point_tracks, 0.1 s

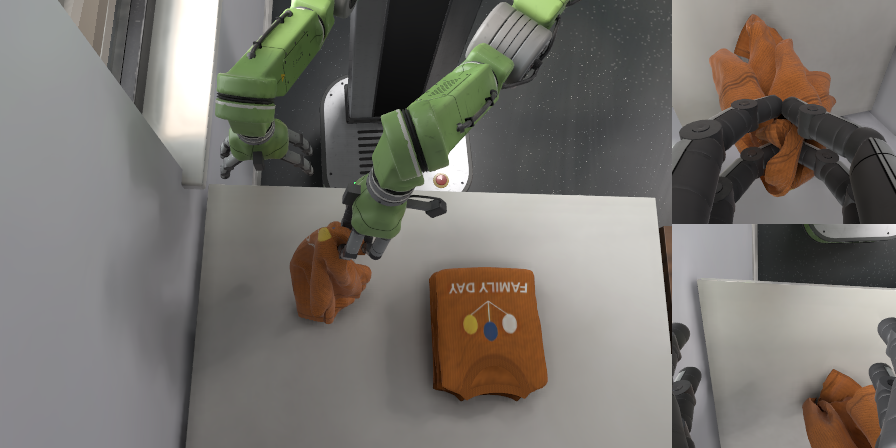R -122 -109 1065, 0 25 97, 100 -5 1, 126, tips 18 -74 147, 18 74 147, -18 74 147, -18 -74 147. L 31 26 908, -24 48 84, -6 86 -51, 0, tips 18 5 147, 18 -9 148, -18 -5 147, -18 13 146. Base. Camera 1203, 0 -25 -97
0: (257.2, 134.3, 0.948)
1: (224.2, 162.7, 1.064)
2: (307.3, 159.0, 1.065)
3: (0.018, -0.074, 0.147)
4: (0.018, 0.074, 0.147)
5: (-0.018, 0.074, 0.147)
6: (-0.018, -0.074, 0.147)
10: (379.8, 198.7, 0.807)
11: (355.5, 246.0, 0.903)
12: (356.1, 234.4, 0.914)
13: (0.018, 0.005, 0.147)
14: (0.018, -0.009, 0.148)
15: (-0.018, -0.005, 0.147)
16: (-0.018, 0.013, 0.146)
base: (0.000, 0.000, 0.000)

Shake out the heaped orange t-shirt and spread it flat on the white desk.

0: (257.5, 134.1, 0.948)
1: (224.4, 162.5, 1.064)
2: (307.5, 158.8, 1.065)
10: (378.3, 196.0, 0.777)
11: (351.2, 249.1, 0.868)
12: (353.2, 237.6, 0.880)
13: (0.019, -0.021, 0.131)
14: (0.018, 0.029, 0.123)
15: (-0.018, 0.028, 0.125)
16: (-0.018, -0.021, 0.127)
